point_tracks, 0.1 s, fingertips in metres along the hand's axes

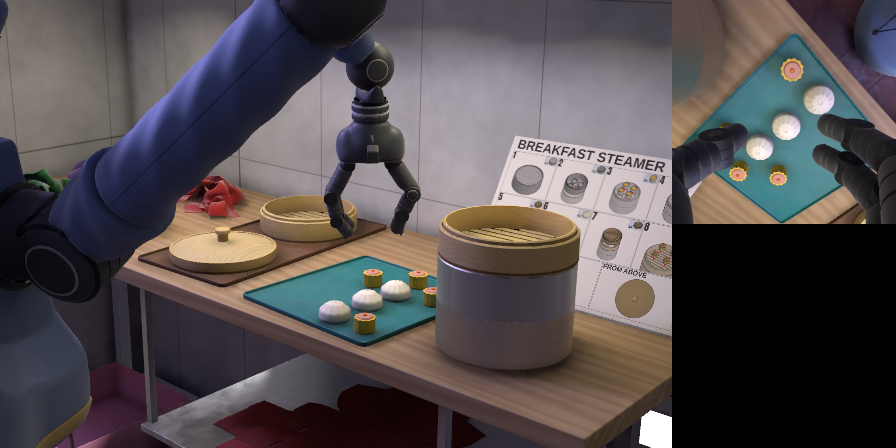R 58 -2 1614, 2 94 35, -100 0 5, 61, tips 0 -44 176, 15 39 178, -15 38 178. Base. Camera 1455, 0 -96 -28
0: (369.5, 152.7, 1.572)
1: (394.0, 221.7, 1.612)
2: (345.7, 221.7, 1.616)
3 thumb: (0.000, -0.044, 0.176)
4 index: (0.015, 0.039, 0.178)
5 middle: (-0.015, 0.038, 0.178)
base: (0.000, 0.000, 0.000)

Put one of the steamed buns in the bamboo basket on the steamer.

0: (354.5, 178.9, 1.594)
1: (377.9, 247.7, 1.630)
2: (330.2, 247.0, 1.634)
3 thumb: (0.000, -0.042, 0.176)
4 index: (0.015, 0.040, 0.177)
5 middle: (-0.015, 0.041, 0.178)
